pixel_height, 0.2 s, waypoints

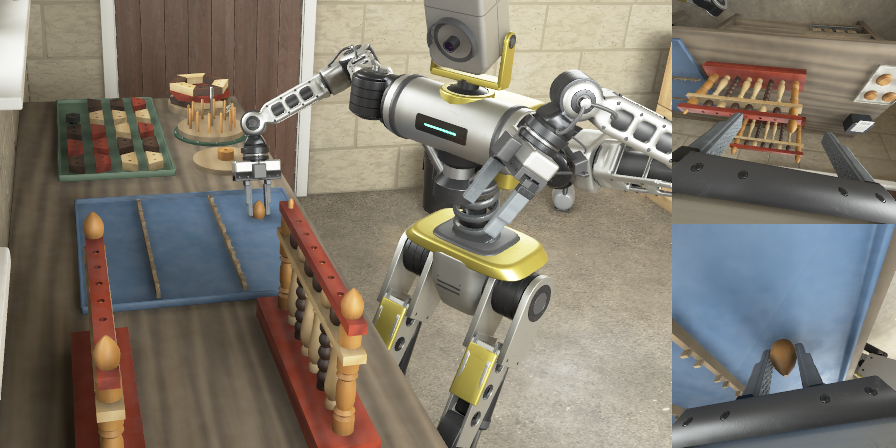R -132 894 1945, 10 93 -35, 96 0 28, 31. L 247 523 1182, -53 85 -6, 11 0 -99, 110. Base. Camera 918, 3 43 90, 100 -6 0

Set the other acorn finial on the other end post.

R258205036500500500469 L482209395 B500500500
